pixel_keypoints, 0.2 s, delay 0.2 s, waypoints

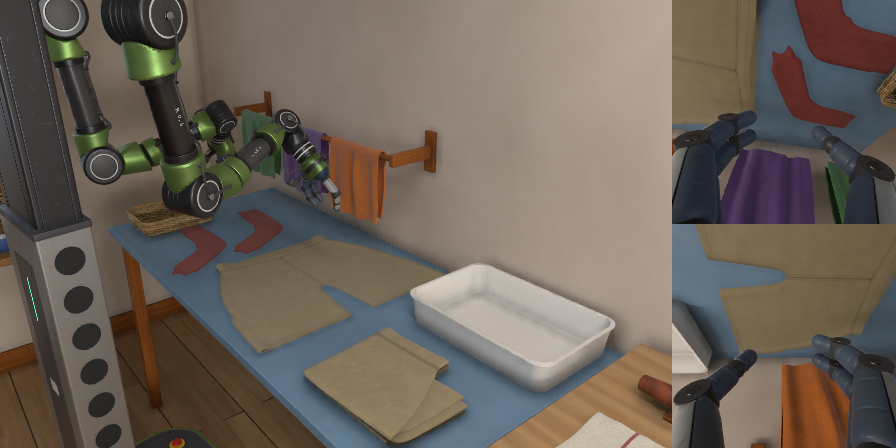R -26 -58 1617, 28 78 57, -68 -25 69, 60, tips 0 -38 145, 12 38 146, -12 38 146. L -315 -148 1864, 28 77 57, -68 -26 68, 60, tips 0 39 145, 12 -38 146, -12 -38 146. Base. Camera 811, -3 -93 -38

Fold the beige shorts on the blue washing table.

R480414501504475500482463503t500499500i500500500m500500500 L388381500394424502411433499t500500500i500500500m500500500 B575436453
